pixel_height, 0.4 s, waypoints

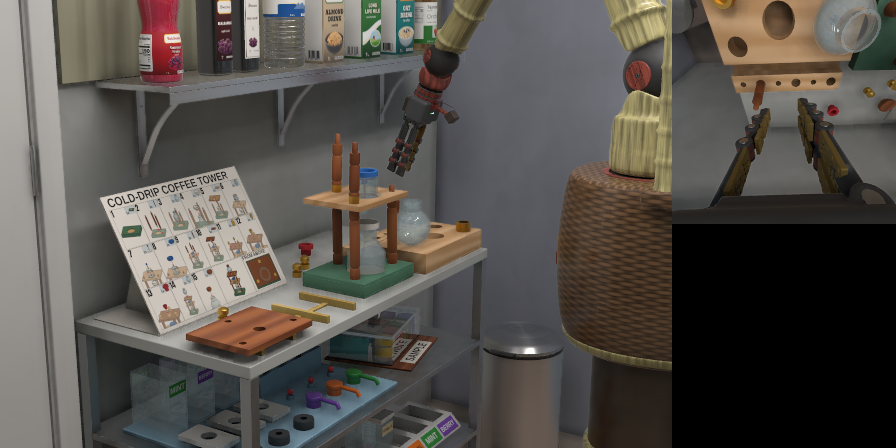R 164 439 2415, -30 93 19, -55 -1 -84, 40. Base. Camera 657, 0 24 97, 100 0 0

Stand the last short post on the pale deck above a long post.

R398198113500501498500 B500500500
